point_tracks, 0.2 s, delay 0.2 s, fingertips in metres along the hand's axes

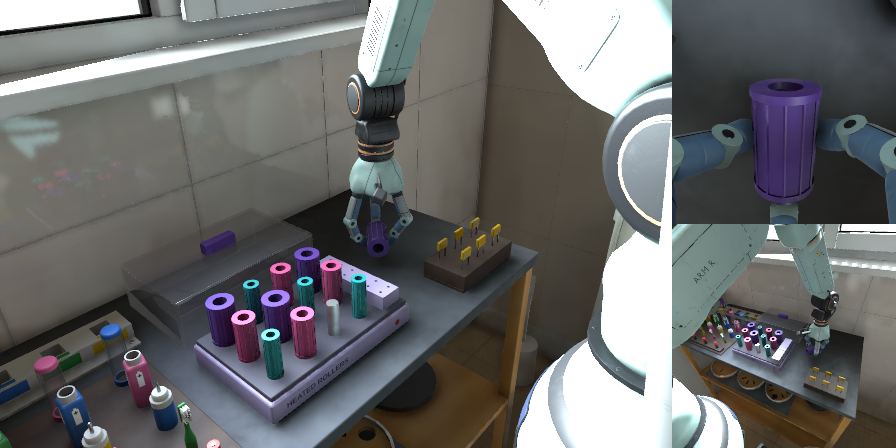R 74 19 957, 5 89 46, -86 -19 46, 27, tips 0 -26 146, 23 14 146, -10 6 141. Base. Camera 1272, -5 -89 -46
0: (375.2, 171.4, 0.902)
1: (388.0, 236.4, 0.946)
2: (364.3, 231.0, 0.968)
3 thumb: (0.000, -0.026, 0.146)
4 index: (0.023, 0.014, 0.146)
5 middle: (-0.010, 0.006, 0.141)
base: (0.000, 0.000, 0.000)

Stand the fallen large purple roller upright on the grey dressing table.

0: (375.3, 177.5, 0.910)
1: (384.1, 241.6, 0.954)
2: (367.9, 238.0, 0.969)
3 thumb: (0.000, -0.011, 0.140)
4 index: (0.009, -0.005, 0.136)
5 middle: (-0.013, 0.008, 0.143)
